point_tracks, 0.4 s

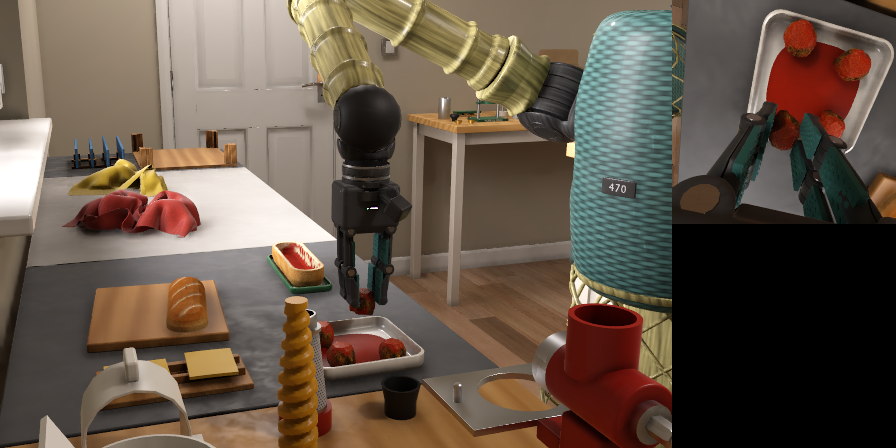R 38 87 1068, -1 97 24, -96 6 -29, 27. Base. Camera 420, 0 -97 -24
0: (364.3, 200.9, 1.039)
1: (378.6, 285.4, 1.075)
2: (346.2, 288.2, 1.061)
base: (0.000, 0.000, 0.000)

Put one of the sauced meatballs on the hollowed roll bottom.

0: (362.5, 191.4, 1.042)
1: (376.5, 275.9, 1.078)
2: (344.8, 278.6, 1.065)
